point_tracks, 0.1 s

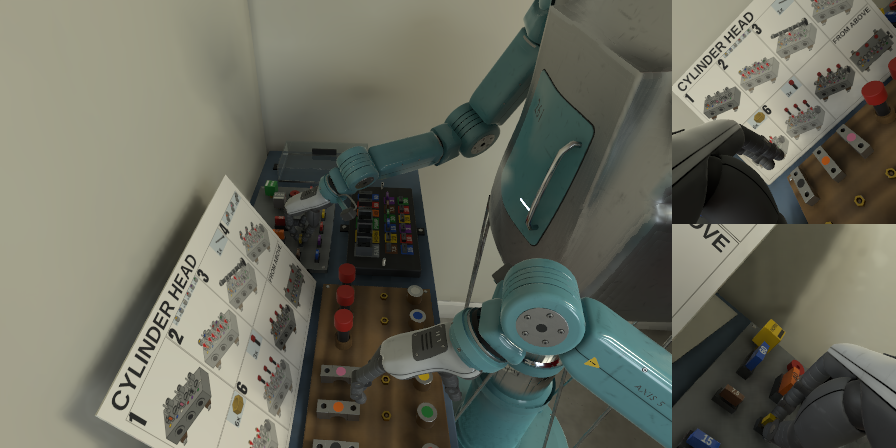R -80 28 940, -9 76 65, -98 -18 8, 0, tips 15 39 124, 16 55 125, 6 44 71. L 91 212 525, 3 77 64, 100 3 -8, 96, tips 15 12 123, 21 -106 124, 4 -106 125. Base. Camera 647, 0 -77 -64
0: (301.9, 193.0, 0.862)
1: (304.1, 236.1, 0.939)
2: (295.6, 234.4, 0.941)
3: (0.015, 0.039, 0.124)
4: (0.016, 0.055, 0.125)
5: (0.006, 0.044, 0.071)
10: (415.8, 333.0, 0.448)
11: (453.4, 392.0, 0.521)
12: (361.2, 386.6, 0.530)
13: (0.015, 0.012, 0.123)
14: (0.021, -0.106, 0.124)
15: (0.004, -0.106, 0.125)
base: (0.000, 0.000, 0.000)

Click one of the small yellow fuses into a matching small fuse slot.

0: (301.8, 192.6, 0.861)
1: (304.1, 235.7, 0.938)
2: (295.6, 234.1, 0.940)
3: (0.016, 0.048, 0.122)
4: (0.017, 0.048, 0.123)
5: (0.006, 0.044, 0.068)
10: (415.6, 333.2, 0.448)
11: (453.2, 392.1, 0.521)
12: (361.0, 386.7, 0.530)
